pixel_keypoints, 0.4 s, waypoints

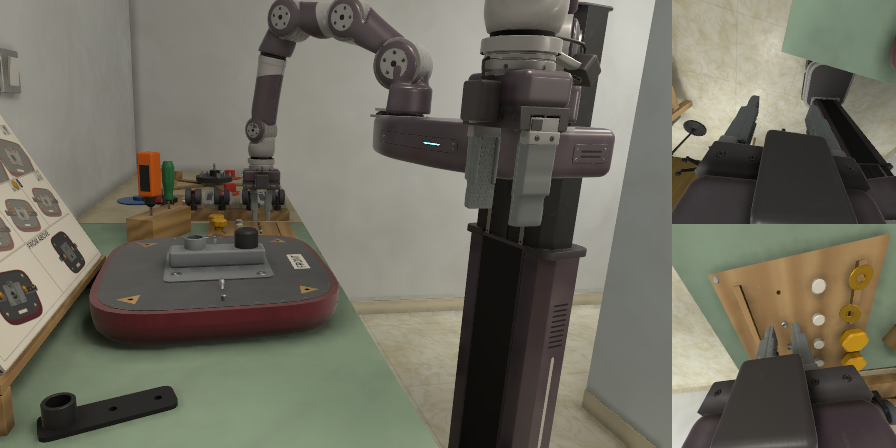R -199 -23 1327, -4 97 22, -98 1 -21, 23. L 161 -19 488, -5 97 23, -27 -24 93, 68. Base. Camera 1156, 4 -97 -23

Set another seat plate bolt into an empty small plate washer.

R425423504433490505417490505 L678278499 B500500500
